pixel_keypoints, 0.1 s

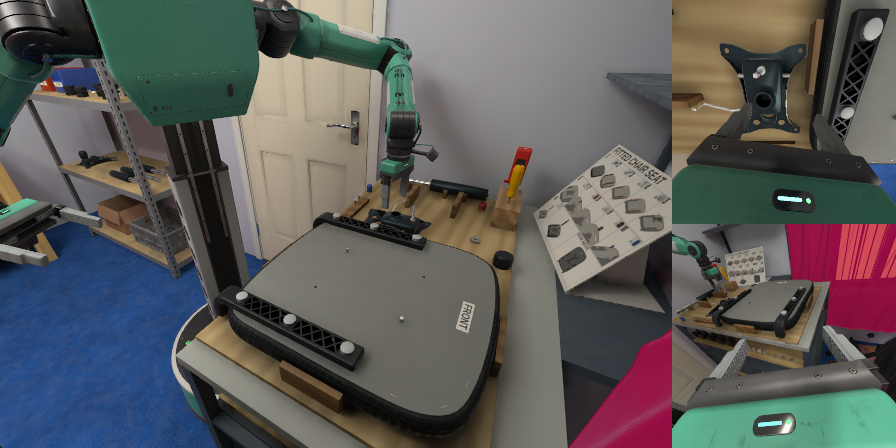R -483 27 544, 96 25 7, -8 52 -85, 110. L 172 -76 885, 1 86 50, -64 39 -66, 91. Base. Camera 523, -1 -86 -51

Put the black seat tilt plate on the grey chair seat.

R166495500 L565400532553468527567448533 B500500500
